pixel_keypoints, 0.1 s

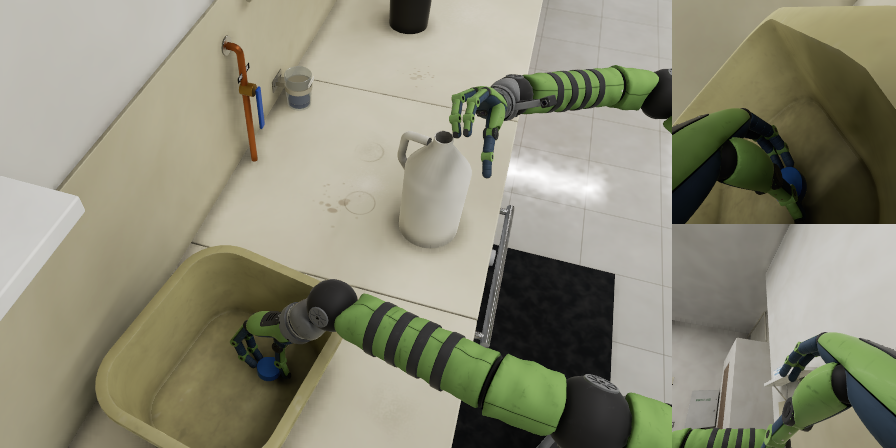R 226 -118 999, -30 83 -46, -52 -55 -65, 90, tips 15 -12 143, 23 93 144, 6 94 144. L -118 249 1102, -9 76 64, 91 32 -25, 45, tips 14 -8 146, 23 -67 144, 6 -69 144. Camera 1039, 0 -64 -77

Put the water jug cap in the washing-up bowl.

R651309500651422501624355498t500500500i500501500m500500500 L437621480455703480416679482t500507500i500491500m500492500
